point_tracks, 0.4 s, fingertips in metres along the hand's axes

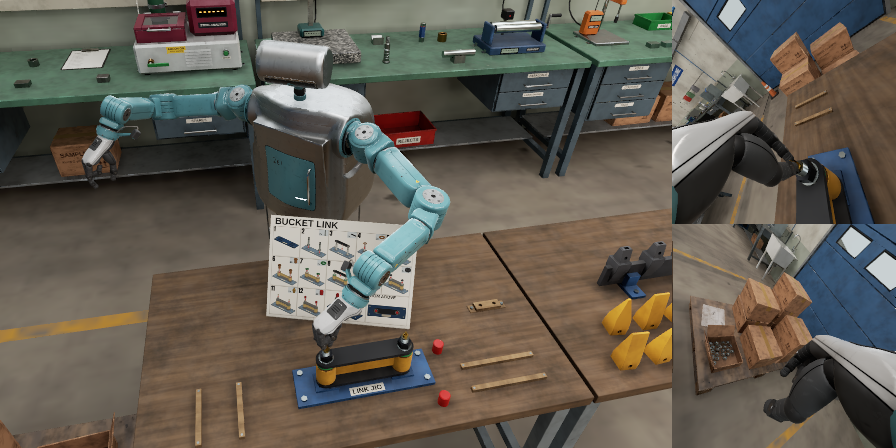R -716 -134 1516, -2 79 62, -66 45 -59, 26, tips 15 19 124, 15 75 125, 6 44 74. L -23 286 1168, -8 80 59, 77 -33 55, 0, tips 16 -37 124, 17 -53 125, 7 -45 63. Base. Camera 1118, 2 -79 -62
0: (91.7, 145.4, 1.442)
1: (109.9, 176.8, 1.530)
2: (95.9, 182.7, 1.502)
3 thumb: (0.015, 0.019, 0.124)
4 index: (0.015, 0.075, 0.125)
5 middle: (0.006, 0.044, 0.074)
10: (328.8, 308.1, 1.097)
11: (328.6, 341.5, 1.174)
12: (322.0, 345.4, 1.163)
13 thumb: (0.016, -0.037, 0.124)
14 index: (0.017, -0.053, 0.125)
15 middle: (0.007, -0.045, 0.063)
base: (0.000, 0.000, 0.000)

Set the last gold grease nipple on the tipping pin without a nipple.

0: (91.6, 145.5, 1.441)
1: (110.0, 176.8, 1.529)
2: (95.8, 182.8, 1.502)
10: (327.0, 310.4, 1.098)
11: (328.5, 342.8, 1.176)
12: (322.0, 346.9, 1.165)
13 thumb: (0.016, -0.036, 0.124)
14 index: (0.017, -0.055, 0.125)
